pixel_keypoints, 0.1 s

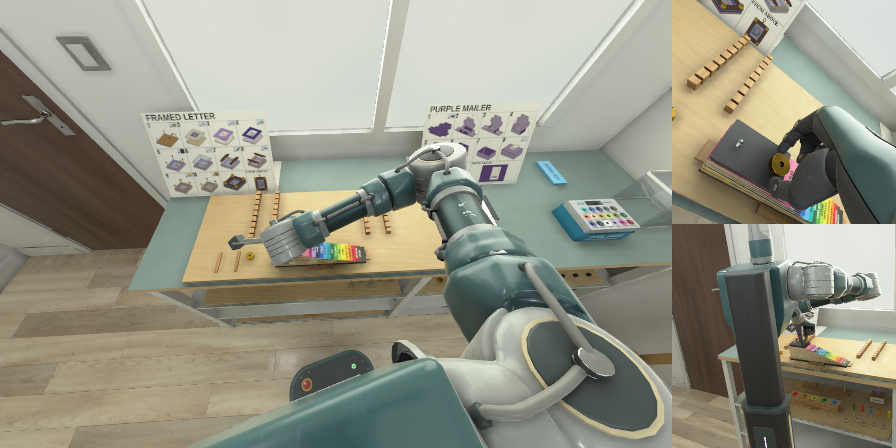R -122 57 649, 0 56 83, -5 -83 56, 17, tips 12 25 124, 18 68 125, 6 45 69, -10 42 62, -22 41 56. Base. Head -18 56. Camera 1466, 0 -56 -83

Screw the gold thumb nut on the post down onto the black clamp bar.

R450492501457534504458521497t487506500i513494500m500500500l500500500 B500500500
